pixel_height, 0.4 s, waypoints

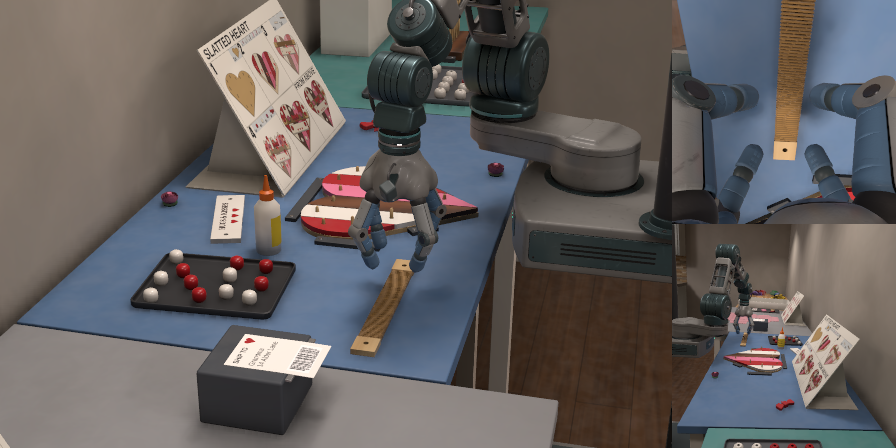R 82 708 1466, 0 100 1, -55 -1 84, 69, tips 0 -44 157, 45 0 157, 0 44 157, -44 0 157. Base. Camera 783, -1 41 91, 100 1 0

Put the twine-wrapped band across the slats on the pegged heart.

R397251074499504500501t500500500i500500500m500500500r500500500 B500500500
